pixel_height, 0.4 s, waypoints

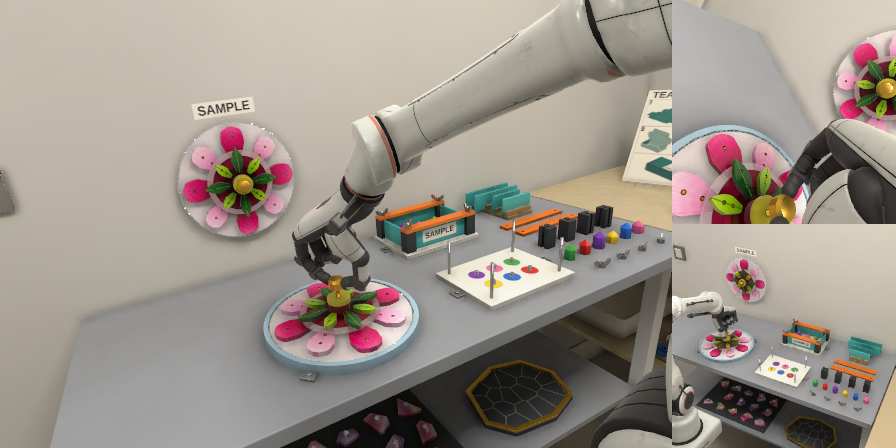R -33 351 642, 12 98 17, -80 0 60, 12, tips 25 43 155, 25 88 156, 9 64 89, -15 60 80, -31 60 72. Base. Camera 426, -4 34 94, 99 11 0

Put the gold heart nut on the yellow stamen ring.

R338288067500500500488t501507498i501493497m500500500r500500500l501500500 B500500500
